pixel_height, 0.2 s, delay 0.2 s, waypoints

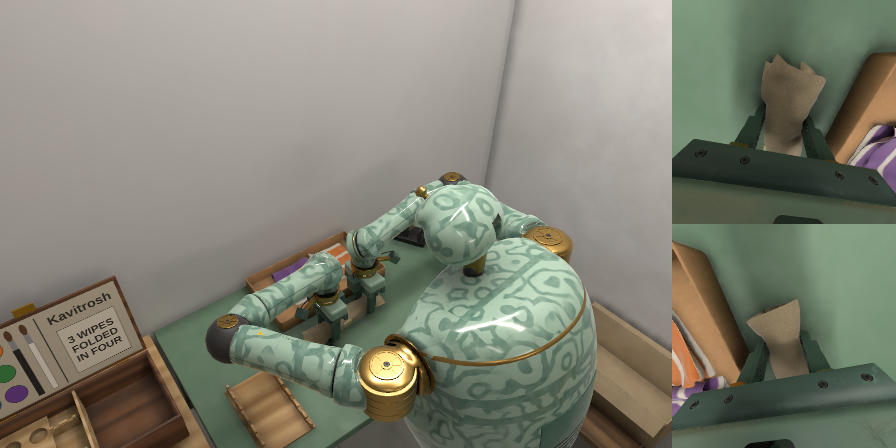R 36 1071 967, 0 100 -1, 58 0 -82, 44. L -57 1072 883, 1 100 0, -58 0 81, 50. Base. Camera 1087, -2 64 77, 100 4 0

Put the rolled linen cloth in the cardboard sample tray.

R363302016500500500499 L328328014501500500503 B500500500
